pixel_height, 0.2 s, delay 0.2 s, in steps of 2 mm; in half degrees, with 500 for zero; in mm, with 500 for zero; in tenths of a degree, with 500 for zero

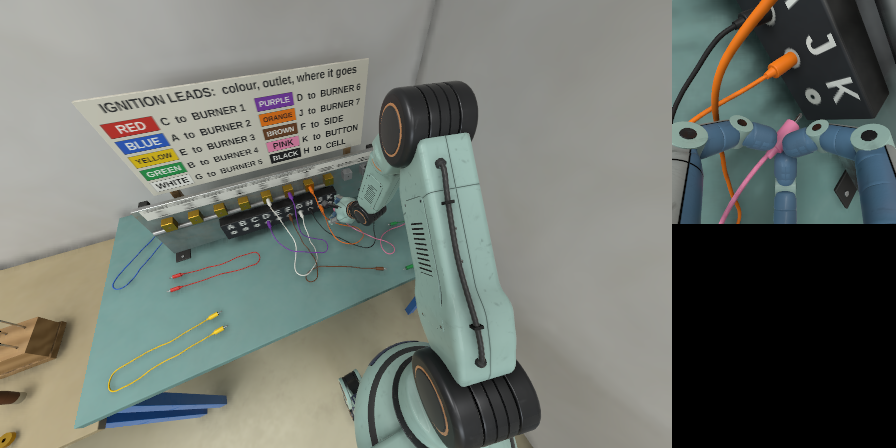R 3 656 586, -37 70 61, 64 -28 72, 8, tips 0 -15 132, 7 4 129, -11 8 131. Base. Camera 1547, 0 78 62, 100 0 0

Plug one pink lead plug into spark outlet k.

R335211440499499500492t500507497i498498498m507495496 B500500500
